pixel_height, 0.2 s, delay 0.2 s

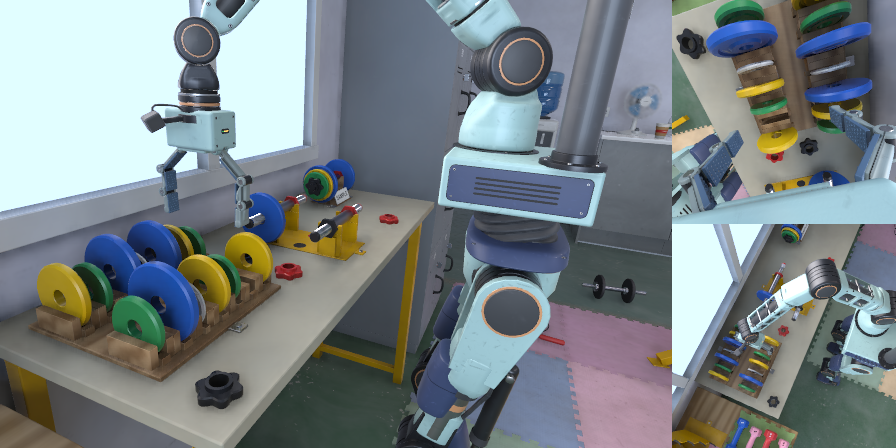R -213 229 691, 0 100 0, -92 0 40, 138. Base. Camera 377, 2 31 95, 100 -5 0

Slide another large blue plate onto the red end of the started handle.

R174232154500500500500 B500500500
